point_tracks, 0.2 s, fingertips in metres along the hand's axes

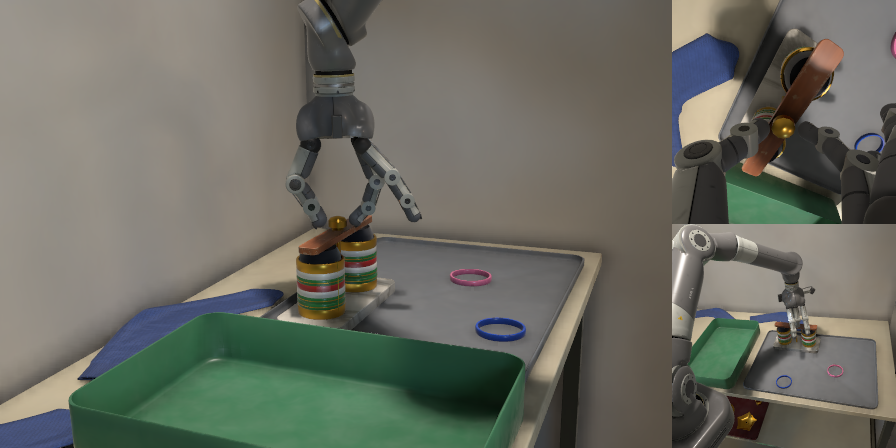R 3 -17 1177, 3 97 25, 100 -4 4, 32, tips 0 -29 176, 30 110 168, 0 26 178, -30 110 168. Camera 433, -2 -97 -25
0: (334.4, 131.4, 1.147)
1: (319.4, 212.3, 1.176)
2: (354.1, 210.9, 1.178)
3 thumb: (0.000, -0.029, 0.176)
4 index: (0.030, 0.110, 0.168)
5 middle: (0.000, 0.026, 0.178)
6 ring: (-0.030, 0.110, 0.168)

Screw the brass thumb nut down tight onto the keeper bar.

0: (334.9, 131.4, 1.147)
1: (320.5, 214.0, 1.165)
2: (352.4, 209.4, 1.189)
4 index: (0.030, 0.123, 0.158)
5 middle: (0.000, 0.028, 0.178)
6 ring: (-0.030, 0.121, 0.160)
